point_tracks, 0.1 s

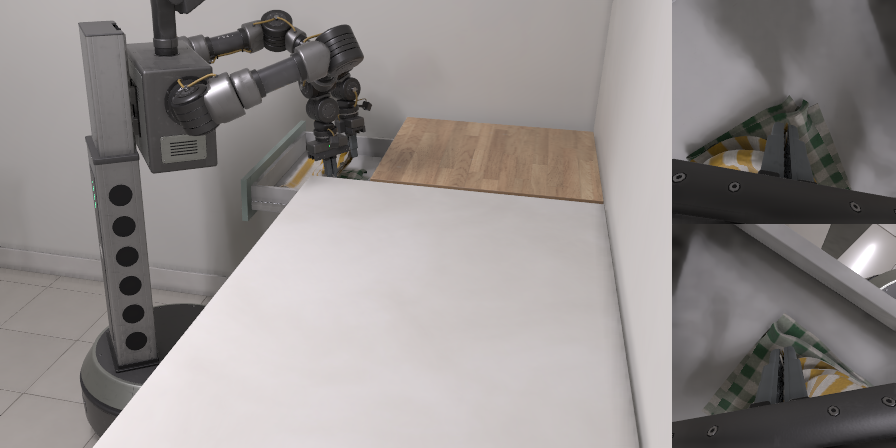R -11 -131 2303, 13 92 37, -86 30 -42, 3. L 54 -224 2515, 13 92 36, 50 26 -83, 3. Base. Camera 1596, 1 -91 -41
0: (325.6, 138.1, 2.259)
1: (334.8, 176.7, 2.308)
2: (327.9, 178.9, 2.299)
10: (347.6, 115.2, 2.472)
11: (354.1, 152.8, 2.506)
12: (350.3, 151.4, 2.525)
base: (0.000, 0.000, 0.000)

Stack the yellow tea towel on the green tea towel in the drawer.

0: (331.8, 143.0, 2.258)
1: (338.0, 181.9, 2.309)
2: (331.9, 183.5, 2.300)
10: (353.5, 119.0, 2.474)
11: (357.5, 156.4, 2.512)
12: (354.2, 155.0, 2.529)
base: (0.000, 0.000, 0.001)
